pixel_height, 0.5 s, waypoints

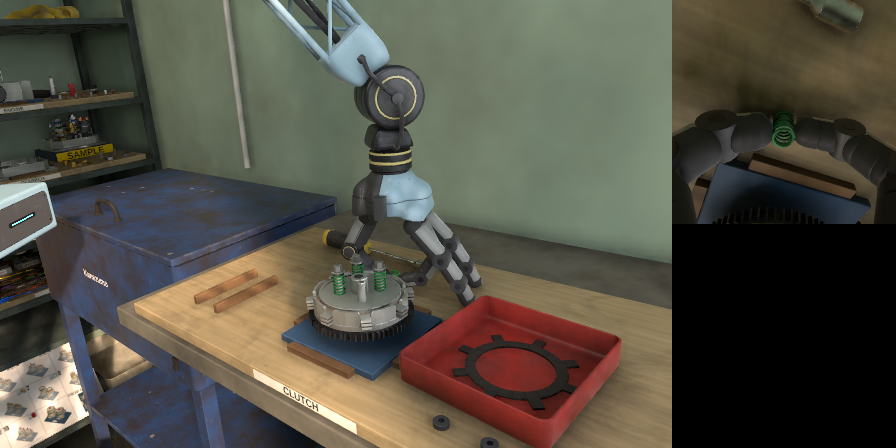R 65 344 713, 0 100 -1, 93 0 -37, 13, tips 0 -20 157, 30 113 166, 0 16 160, -30 112 167. Camera 371, -2 32 95, 100 7 0

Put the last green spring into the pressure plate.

R394272045500499500497t500502500i500498501m500498499r500500500
